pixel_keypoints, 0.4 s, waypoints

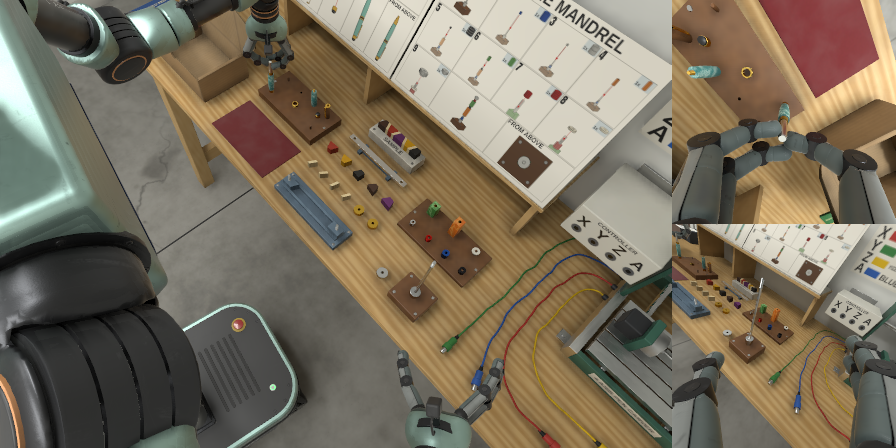R 178 223 715, 32 -61 72, 92 2 -40, 126, tips 0 -75 146, 12 74 147, -12 74 147. L -160 -386 1096, -7 41 91, -100 4 -9, 0, tips 0 8 131, 12 -11 132, -12 1 128. Base. Camera 927, 4 -44 -90

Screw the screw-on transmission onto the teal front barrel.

R599816501566698501660718501 L430199496429259497437259497t500486489i500519488m500505495 B500500500
